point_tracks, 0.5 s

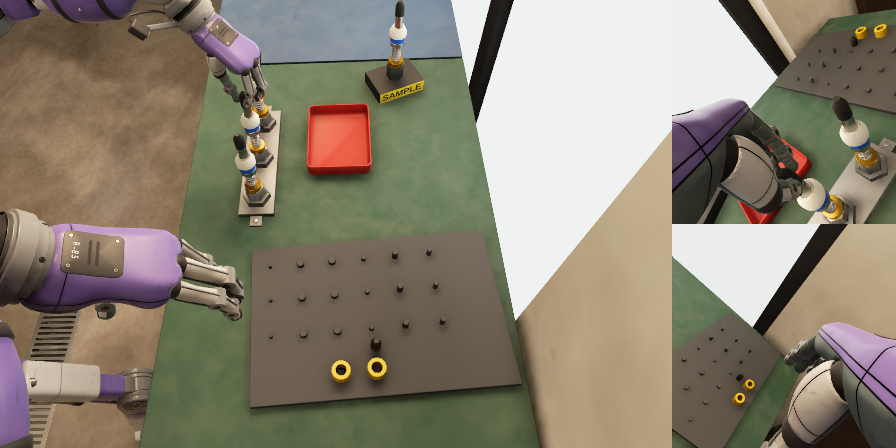R -158 69 460, 4 51 86, 98 -18 6, 96, tips 15 -12 123, 21 106 124, 4 106 125, -13 107 122. L -165 -226 860, 5 51 86, -91 -33 24, 8, tips 18 -36 124, 24 -59 125, 6 -58 125, -10 -43 56. Base. Camera 806, -4 -51 -86
0: (112.2, 234.4, 0.357)
1: (105.5, 308.0, 0.457)
2: (228.5, 285.0, 0.463)
3: (0.015, -0.012, 0.123)
4: (0.021, 0.106, 0.124)
5: (0.004, 0.106, 0.125)
6: (-0.013, 0.107, 0.122)
10: (225.6, 38.9, 0.757)
11: (235.2, 93.4, 0.864)
12: (248.7, 97.5, 0.857)
13: (0.018, -0.036, 0.124)
14: (0.024, -0.059, 0.125)
15: (0.006, -0.058, 0.125)
16: (-0.010, -0.043, 0.056)
base: (0.000, 0.000, 0.000)

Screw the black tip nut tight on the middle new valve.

0: (111.8, 234.6, 0.356)
1: (105.2, 308.1, 0.456)
2: (228.2, 285.1, 0.463)
10: (225.7, 39.2, 0.757)
11: (237.1, 93.8, 0.863)
12: (246.2, 97.7, 0.857)
13: (0.015, -0.062, 0.112)
14: (0.021, -0.044, 0.119)
15: (0.005, -0.047, 0.120)
